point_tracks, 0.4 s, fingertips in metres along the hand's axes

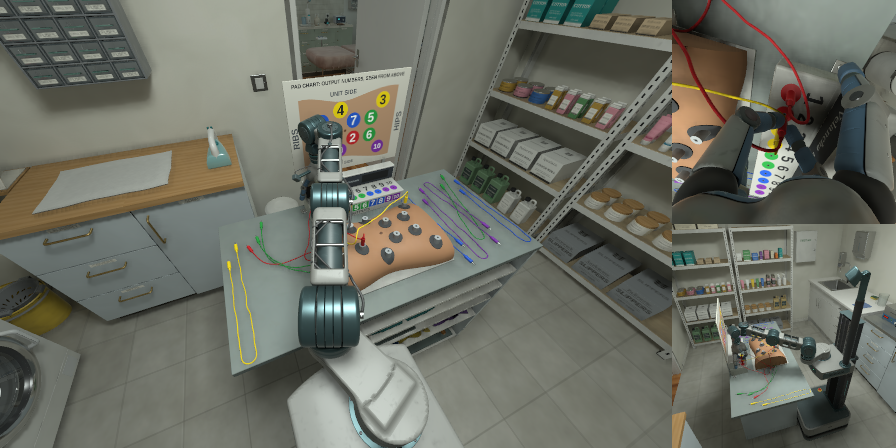R -36 -102 919, 13 70 70, 14 -71 69, 6, tips 0 -12 157, 97 0 156, 0 13 157, -97 0 156. Base. Camera 1570, 0 -70 -71
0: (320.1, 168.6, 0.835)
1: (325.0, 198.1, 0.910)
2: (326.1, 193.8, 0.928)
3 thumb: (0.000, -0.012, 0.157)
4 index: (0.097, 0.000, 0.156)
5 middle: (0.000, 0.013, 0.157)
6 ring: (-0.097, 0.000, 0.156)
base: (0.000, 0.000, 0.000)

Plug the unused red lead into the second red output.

0: (320.1, 169.5, 0.838)
1: (325.1, 198.4, 0.915)
2: (326.0, 195.0, 0.929)
3 thumb: (0.000, -0.003, 0.152)
5 middle: (0.000, -0.002, 0.149)
6 ring: (-0.097, 0.000, 0.157)
